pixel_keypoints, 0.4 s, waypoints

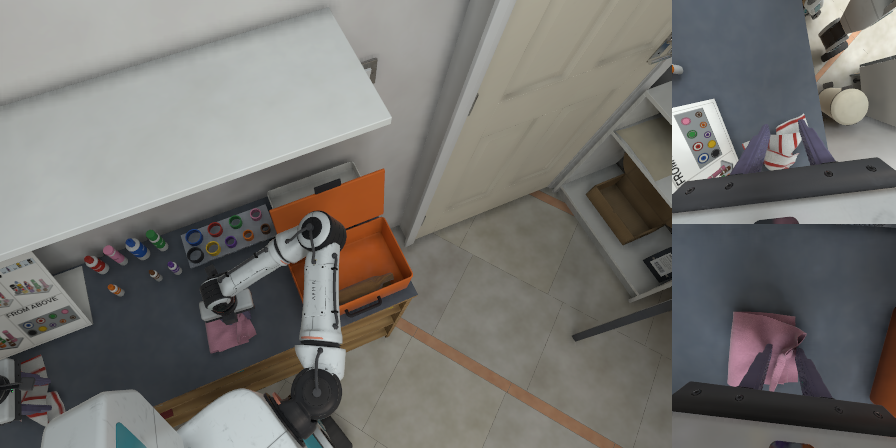R -278 267 1263, 1 41 91, 96 -27 11, 43. L -713 417 1076, 1 41 91, 29 87 -39, 53. Base. Camera 1281, -1 -40 -91

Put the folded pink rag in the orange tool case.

R394622500395641501413632500 L176749500 B500500500
